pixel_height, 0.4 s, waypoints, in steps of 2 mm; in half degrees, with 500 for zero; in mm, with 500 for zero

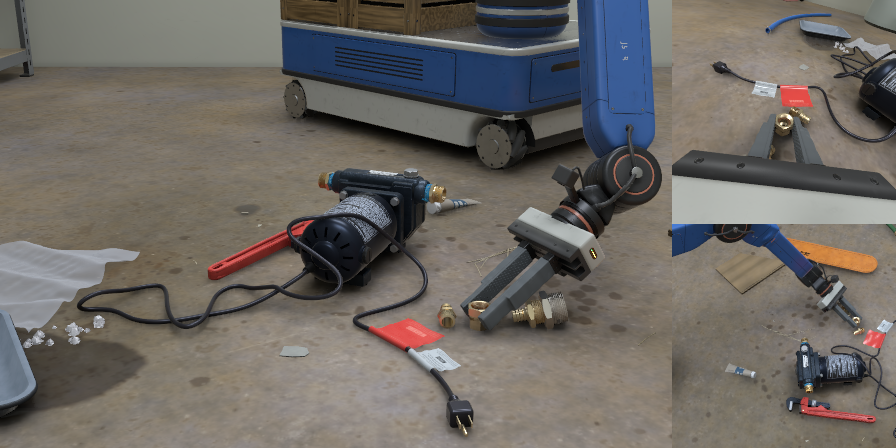R 187 489 1026, -75 55 -37, -45 0 90, 30. Camera 511, 0 33 94, 100 1 0

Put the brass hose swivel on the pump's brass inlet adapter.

R459198082520486508470
